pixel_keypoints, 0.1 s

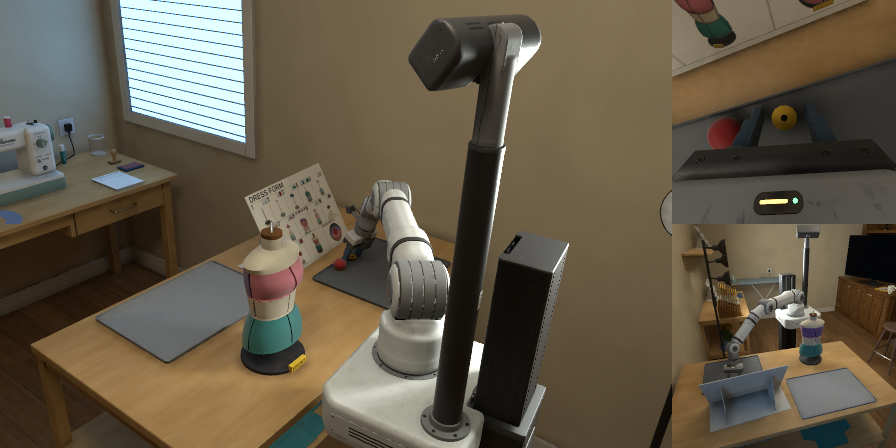R 55 111 2045, -29 71 64, 73 -27 63, 53. Base. Camera 977, 4 -91 -42

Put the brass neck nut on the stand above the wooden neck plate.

R525510500511548506518543494 B500500500
